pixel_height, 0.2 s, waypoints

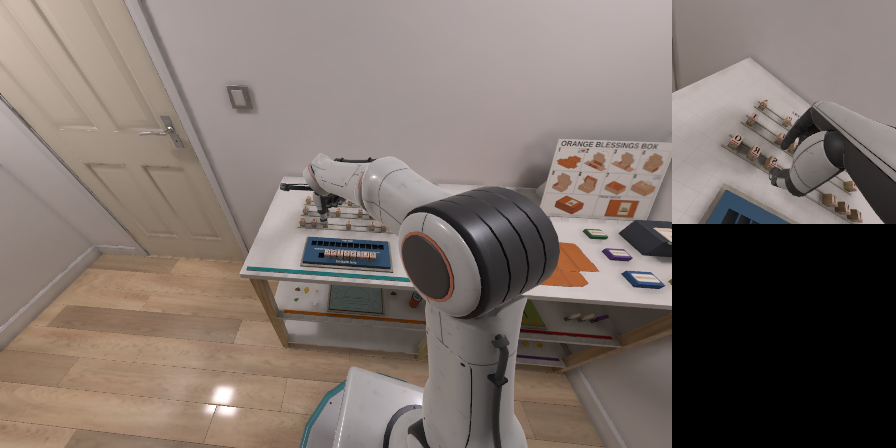R -40 562 625, 1 100 1, 8 -1 100, 23, tips 21 36 177, 22 98 178, 9 62 105, -14 57 93, -30 56 84. Base. Camera 633, 0 70 71, 100 0 0

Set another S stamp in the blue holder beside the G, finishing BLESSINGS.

R324216058500500500493t500504500i500496500m500500500r500500499l500500500 B500500500
